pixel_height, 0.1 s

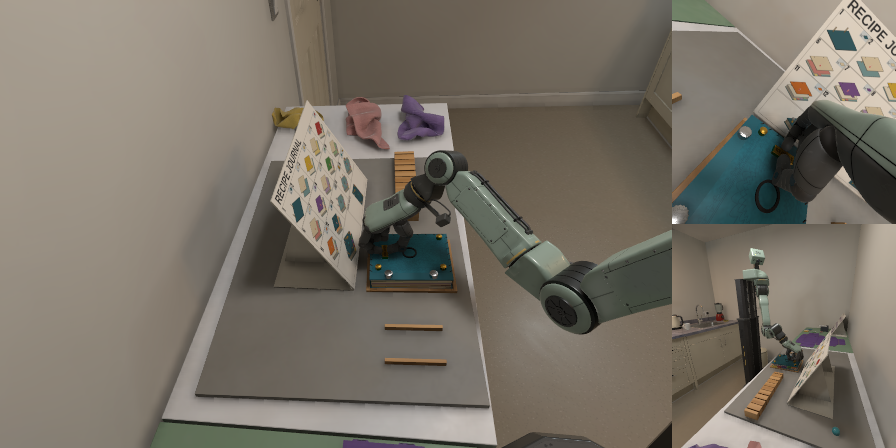R 50 770 741, -3 100 1, -100 -3 5, 1, tips 22 40 128, 25 68 131, 8 53 80, -14 51 71. Base. Camera 817, -6 67 74, 100 8 0

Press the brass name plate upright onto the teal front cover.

R383256029499500499499t503524487i505478486m500500497r500501497 B500500500
